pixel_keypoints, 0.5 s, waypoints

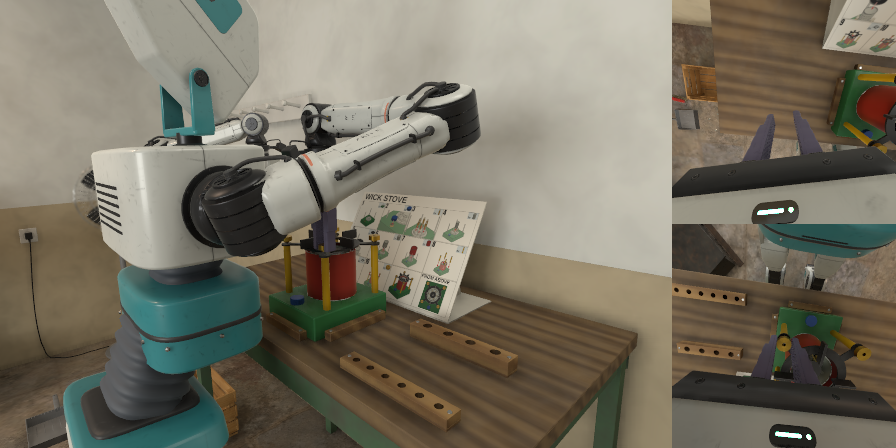R -24 43 838, 3 98 18, -64 -12 76, 26. L -216 -24 1147, 3 98 19, 81 8 -58, 35. Base. Camera 398, -3 -98 -18

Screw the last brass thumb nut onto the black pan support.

R486450501496536494479529508 L423425500 B500500500
